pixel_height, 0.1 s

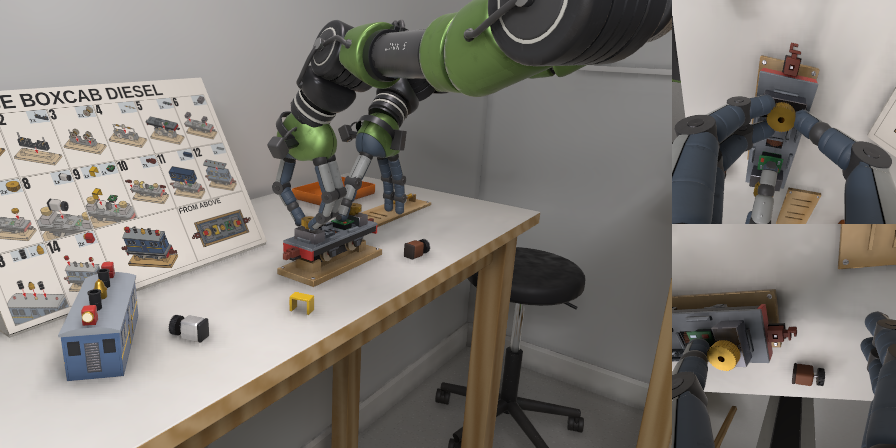R 61 283 944, -10 99 -10, 62 14 77, 126, tips 0 -75 146, 12 74 146, -12 74 146. L -35 263 826, 4 100 -2, -84 4 53, 14, tips 0 16 144, 12 -16 146, -12 -14 145. Base. Camera 351, 1 31 95, 100 -2 0

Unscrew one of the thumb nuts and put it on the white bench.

R371211060503500497491t500513504i500500500m500500500 L307216089500484500486t500480491i500516494m500514495 B500500500
